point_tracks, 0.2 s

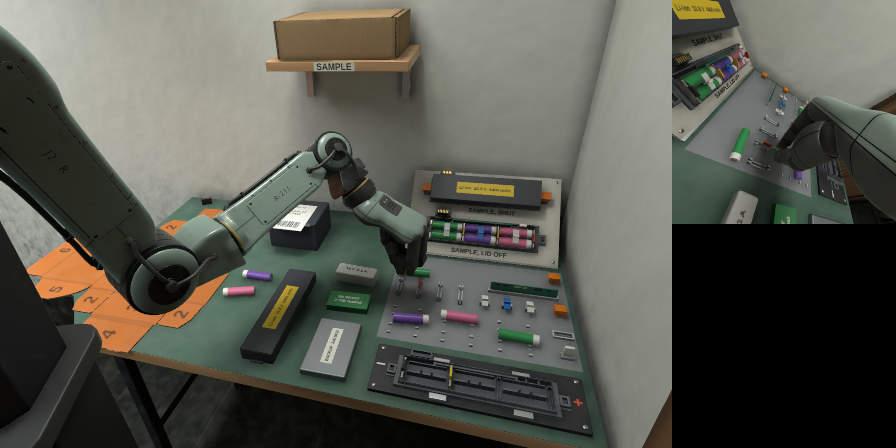R 133 82 838, 13 86 49, 90 11 -42, 0, tips 20 48 149, 22 66 151, 8 52 84, -13 48 75. Base. Camera 578, -6 -86 -51
0: (400.8, 211.2, 0.780)
1: (399.0, 265.0, 0.843)
2: (409.0, 266.5, 0.834)
3: (0.020, 0.048, 0.149)
4: (0.022, 0.066, 0.151)
5: (0.008, 0.052, 0.084)
6: (-0.013, 0.048, 0.075)
base: (0.000, 0.000, 0.000)

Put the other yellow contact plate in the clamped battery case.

0: (416.8, 220.6, 0.734)
1: (414.1, 277.1, 0.796)
2: (424.9, 278.8, 0.787)
3: (0.020, 0.055, 0.147)
4: (0.023, 0.060, 0.149)
5: (0.008, 0.052, 0.082)
6: (-0.013, 0.048, 0.073)
